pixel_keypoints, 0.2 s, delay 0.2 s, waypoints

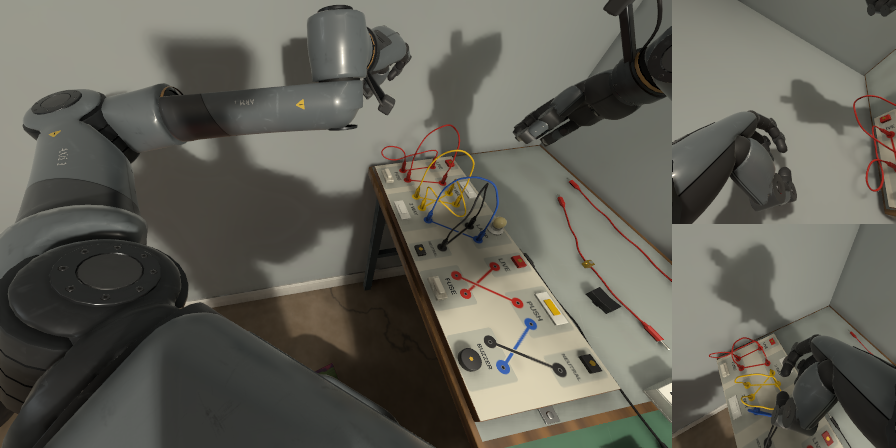R 313 -148 442, -59 47 66, 56 -35 75, 10, tips 17 28 108, 26 65 109, 6 44 74, -13 40 66. L 91 -284 513, 4 3 100, -66 75 0, 10, tips 17 -28 108, 26 -65 109, 6 -44 74, -13 -40 67. Base. Head 28 52. Camera 1331, -2 -61 -79

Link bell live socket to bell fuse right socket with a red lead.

R767285501678373505678370497t500500500i500500499m500500499r500501499 L554221500538299500550279500t500501500i500499501m500500500r500499499 B520498377 E499500
